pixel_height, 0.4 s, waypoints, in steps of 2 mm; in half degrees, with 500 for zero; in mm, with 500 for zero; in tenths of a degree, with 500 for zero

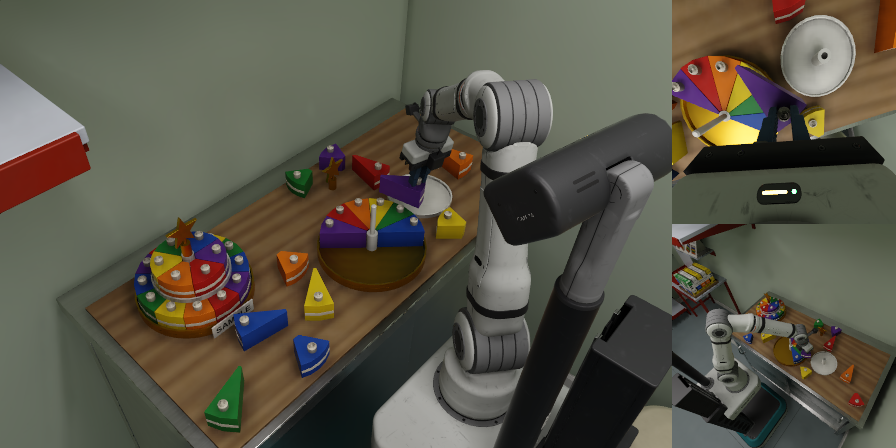R 194 879 1107, -10 98 17, 86 0 51, 18. Base. Camera 1941, 0 68 73, 100 0 0

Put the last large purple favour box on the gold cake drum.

R423212528500489500497 B500500500
